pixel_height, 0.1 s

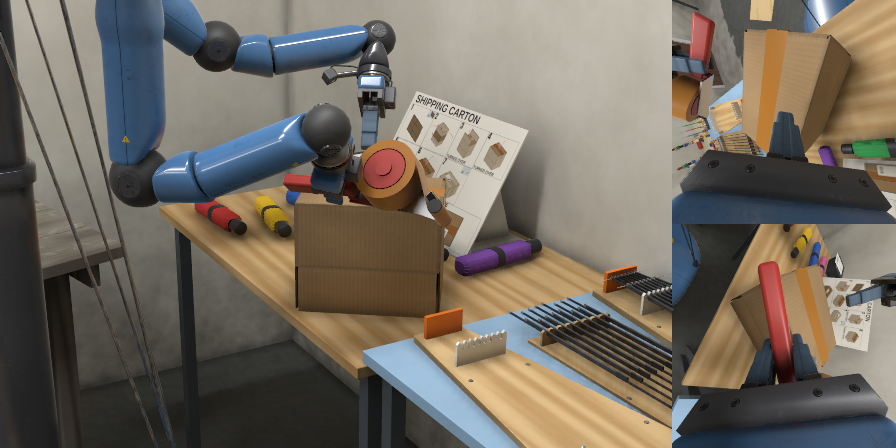R 2 554 1707, 7 66 75, 26 -73 63, 26. L 63 543 1962, -8 79 -61, 10 62 78, 0. Base. Camera 821, 0 34 94, 100 0 0

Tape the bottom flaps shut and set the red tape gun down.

R336188269500500499474 L368142278500500500501 B501500503
